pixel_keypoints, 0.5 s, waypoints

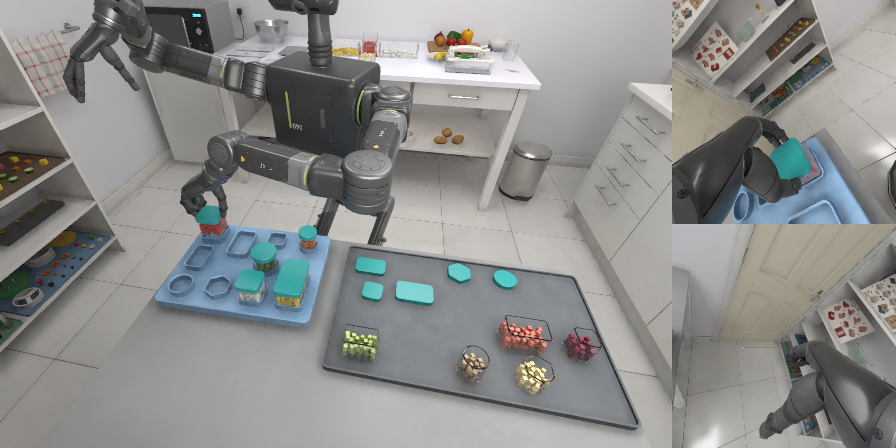R -534 -311 787, 0 76 65, -77 41 -48, 96, tips 15 -12 123, 21 106 124, 4 106 125, -13 107 122, -28 104 102. L -325 -31 862, 0 77 64, 98 11 -13, 54, tips 16 -12 124, 24 -81 125, 6 -81 125, -10 -43 56, -22 -42 51. Base. Camera 644, 0 -76 -65

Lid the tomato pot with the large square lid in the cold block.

R248215500t500500500 L362427511385489511364485508t502463491i499519497m499518496r500500500l501501501 B500500500
